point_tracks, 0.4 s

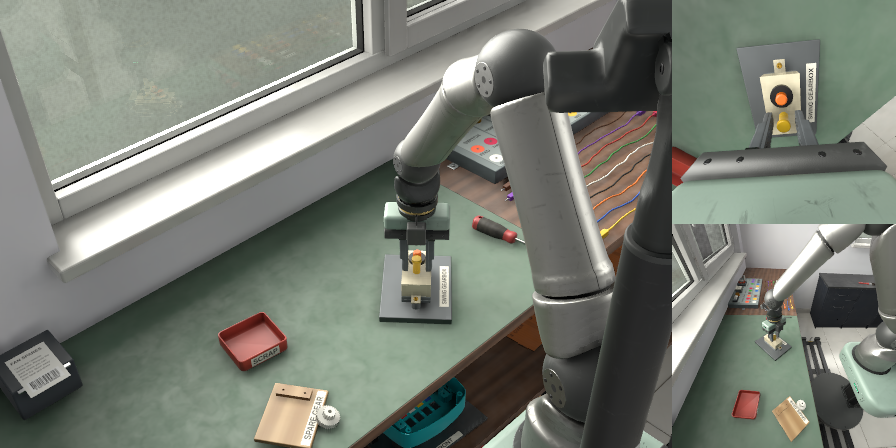R 146 70 1445, 6 79 61, 99 2 -12, 31. Base. Camera 1026, -6 -79 -61
0: (416.1, 208.8, 1.371)
1: (401.8, 261.6, 1.448)
2: (430.2, 262.3, 1.442)
base: (0.000, 0.000, 0.000)

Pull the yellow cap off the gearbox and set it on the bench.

0: (416.0, 206.9, 1.369)
1: (410.3, 260.1, 1.444)
2: (421.5, 260.4, 1.441)
